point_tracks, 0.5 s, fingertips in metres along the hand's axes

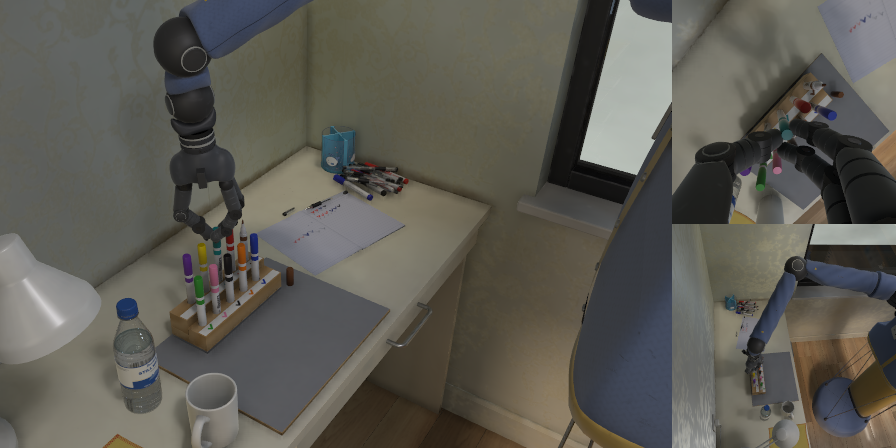R -226 10 1287, 4 81 59, 99 -12 9, 0, tips 0 -12 175, 15 15 178, -15 3 174. Base. Camera 922, 3 -83 -56
0: (202.8, 173.2, 1.216)
1: (207.4, 228.9, 1.286)
2: (218.3, 227.6, 1.288)
3 thumb: (0.000, -0.012, 0.175)
4 index: (0.015, 0.015, 0.178)
5 middle: (-0.015, 0.003, 0.174)
base: (0.000, 0.000, 0.000)

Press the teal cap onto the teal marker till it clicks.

0: (203.4, 180.6, 1.224)
1: (208.0, 235.5, 1.294)
2: (218.8, 234.2, 1.296)
3 thumb: (0.000, -0.008, 0.174)
4 index: (0.015, 0.007, 0.176)
5 middle: (-0.015, 0.002, 0.174)
